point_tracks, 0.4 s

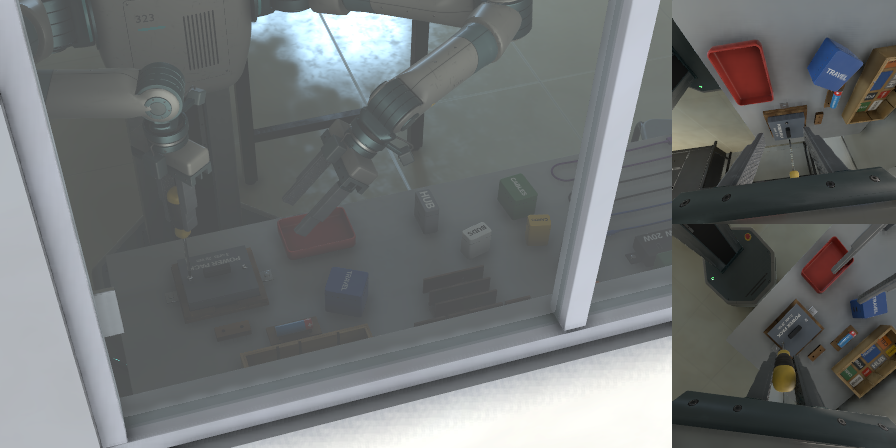R -256 -11 1803, 2 71 70, 80 41 -44, 29. L -67 -20 1884, -63 67 40, 29 67 -68, 70. Base. Camera 1446, -1 -71 -70
0: (170.8, 161.5, 1.719)
1: (169.2, 210.2, 1.814)
2: (191.0, 222.2, 1.793)
10: (340.1, 163.6, 1.836)
11: (303.4, 229.3, 1.853)
12: (289.8, 194.6, 1.915)
base: (0.000, 0.000, 0.000)

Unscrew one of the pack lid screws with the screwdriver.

0: (171.7, 161.2, 1.719)
1: (181.6, 211.9, 1.810)
2: (178.5, 220.2, 1.796)
10: (340.1, 163.5, 1.836)
11: (303.3, 229.2, 1.853)
12: (289.8, 194.5, 1.915)
